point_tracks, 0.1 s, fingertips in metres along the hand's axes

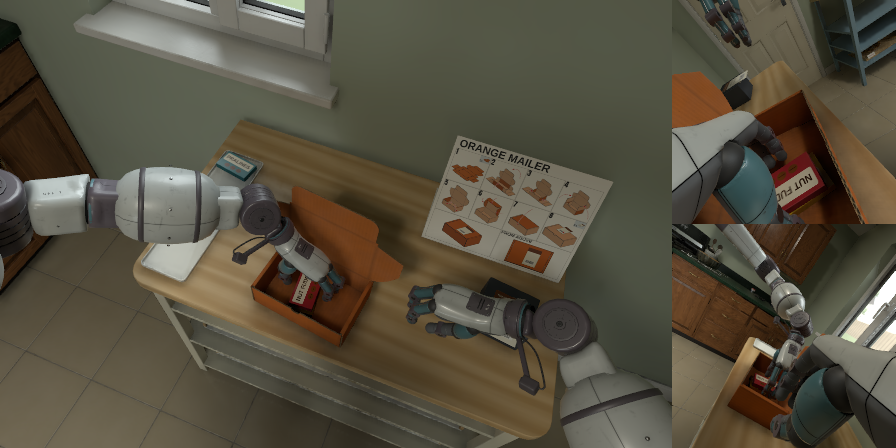R 170 185 871, -38 36 85, -78 -62 -8, 20, tips 21 38 153, 30 78 155, 6 78 155. L -66 145 1067, -6 56 83, -95 -30 13, 79, tips 21 -8 153, 30 -107 155, 6 -108 155. Base. Camera 1823, 6 -57 -82
0: (462.3, 307.0, 0.769)
1: (431.7, 326.1, 0.873)
2: (415.8, 313.7, 0.870)
3 thumb: (0.021, 0.038, 0.153)
4 index: (0.030, 0.078, 0.155)
5 middle: (0.006, 0.078, 0.155)
10: (307.2, 259.7, 0.968)
11: (287.0, 278.3, 1.073)
12: (326.7, 291.7, 1.060)
13 thumb: (0.021, -0.008, 0.153)
14 index: (0.030, -0.107, 0.155)
15 middle: (0.006, -0.108, 0.155)
base: (0.000, 0.000, 0.000)

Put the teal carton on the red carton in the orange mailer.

0: (462.3, 307.0, 0.769)
1: (431.7, 326.1, 0.873)
2: (415.7, 313.6, 0.870)
4 index: (0.030, 0.079, 0.155)
10: (307.0, 255.4, 0.952)
11: (286.5, 274.7, 1.058)
12: (326.9, 288.3, 1.045)
14 index: (0.030, -0.108, 0.155)
15 middle: (0.006, -0.107, 0.155)
